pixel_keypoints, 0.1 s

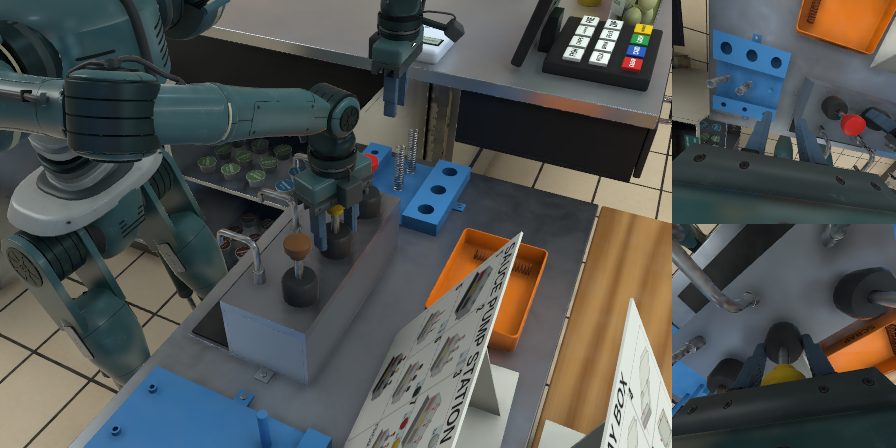R -1 13 946, 3 78 63, 75 -43 50, 50. L 99 -202 1041, 1 78 63, -42 57 -70, 34. Base. Camera 1567, -1 -77 -63

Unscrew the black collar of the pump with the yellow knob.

R496414501490530495505495504 L562216500 B500500500
